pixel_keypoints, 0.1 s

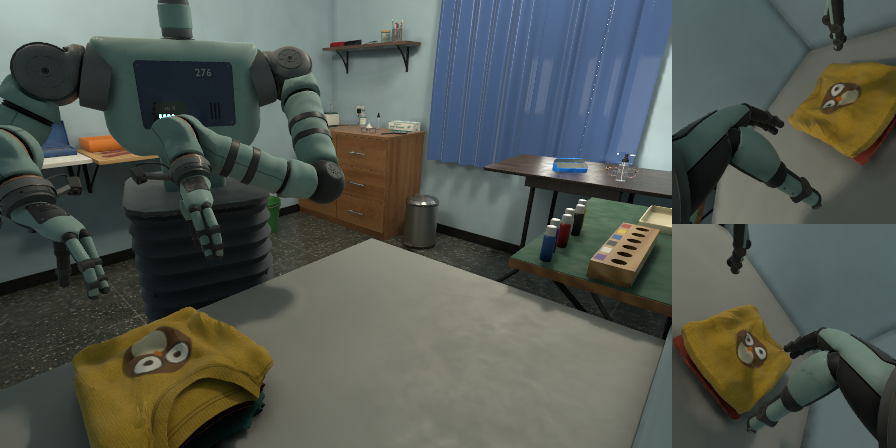R -333 78 501, 13 97 21, 83 0 -55, 81, tips 13 -11 103, 18 89 104, 3 89 105. L -209 37 611, 13 97 21, -52 -11 85, 81, tips 13 10 103, 18 -89 104, 3 -90 105. Base. Camera 398, 0 -94 -34

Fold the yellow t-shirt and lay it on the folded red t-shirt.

R222434497231564504266576501t500500500i500501500m500500500 L368404518374508520391523525t500500500i500500500m500500500
